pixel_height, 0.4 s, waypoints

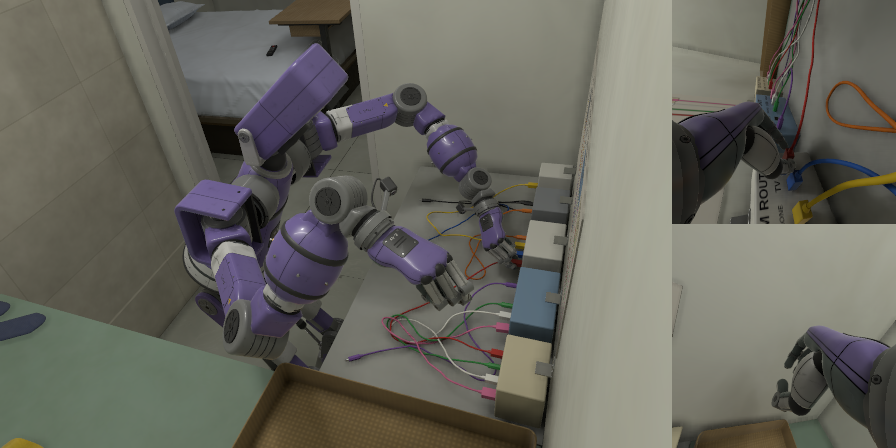R 84 568 504, 40 89 -23, 55 -43 -72, 10, tips 17 29 107, 18 65 108, 7 43 74, -10 41 66. L 315 958 970, 61 72 -34, 40 9 91, 9, tips 15 -30 124, 15 -64 126, 6 -43 73, -10 -40 66. Base. Camera 1015, -9 62 78, 99 15 0

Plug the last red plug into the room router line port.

R452301448500500500501t500499500i500501500m500500500r500500499 L506248090500506500503t500501501i500500500m500499501r500500499
